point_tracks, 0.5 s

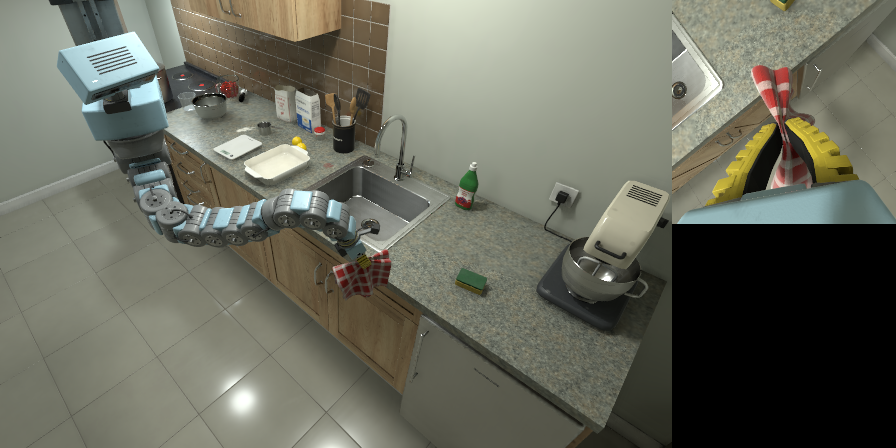R 90 119 1204, 40 58 71, 37 61 -70, 4. Base. Camera 1982, -1 -75 -66
0: (349.5, 240.0, 1.119)
1: (362.2, 258.4, 1.213)
2: (365.4, 263.5, 1.196)
base: (0.000, 0.000, 0.000)

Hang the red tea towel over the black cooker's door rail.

0: (349.3, 240.0, 1.120)
1: (362.1, 258.4, 1.213)
2: (365.3, 263.6, 1.196)
base: (-0.148, -0.060, 0.000)
